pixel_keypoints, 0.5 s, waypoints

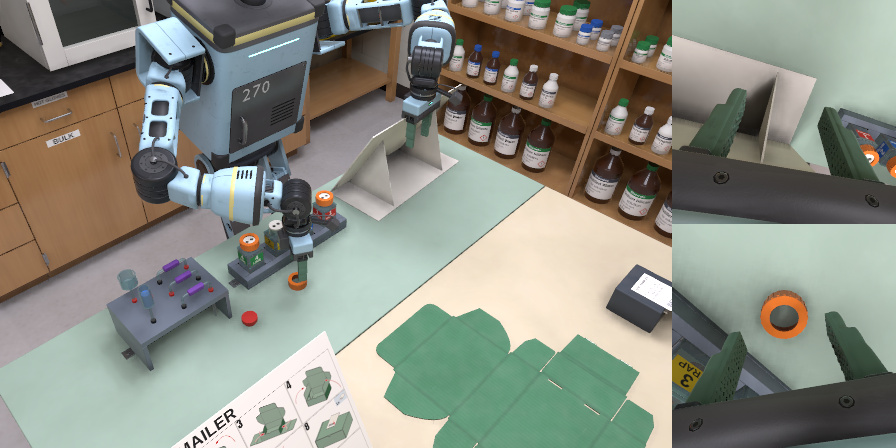R -92 102 1378, -2 75 66, 29 63 -72, 68. L 214 -228 1469, -1 76 65, -62 50 -60, 62. Base. Camera 1044, 2 -76 -65

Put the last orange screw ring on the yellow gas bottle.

R461529525458563523466600524 L585307500 B500500500
